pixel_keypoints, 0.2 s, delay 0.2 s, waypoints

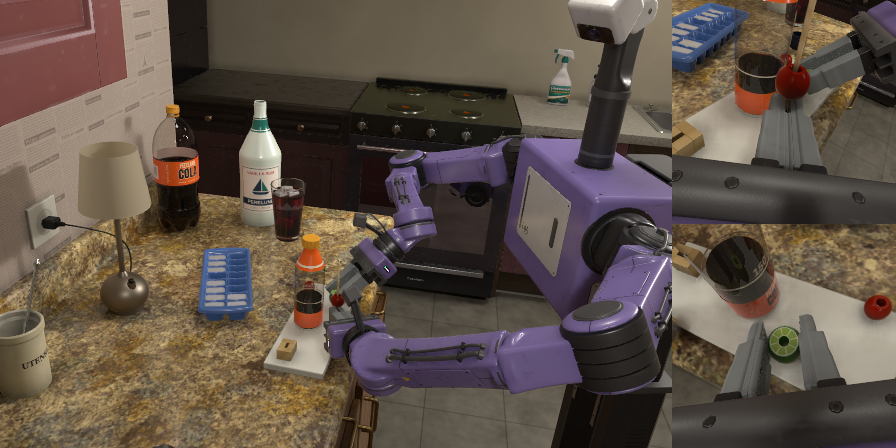R 1 139 1246, -75 66 2, -34 -41 85, 28. L 2 167 1123, -30 -21 93, 95 -8 29, 3. Base. Camera 701, 5 -91 -42

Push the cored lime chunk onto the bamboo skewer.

R562496421518567422510552420 L522674499504635499495637500 B500500500
